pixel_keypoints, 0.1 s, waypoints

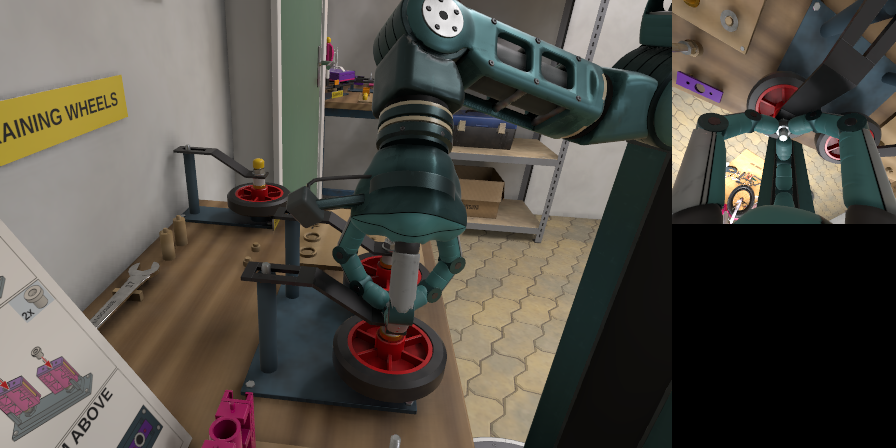R 54 83 406, -5 90 43, 10 -43 90, 15, tips 0 -16 137, 13 7 137, -14 8 137. Base. Camera 329, 4 -90 -43

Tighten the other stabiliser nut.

R570453501555640518556620485t500513490i484491485m518489485 B500500500
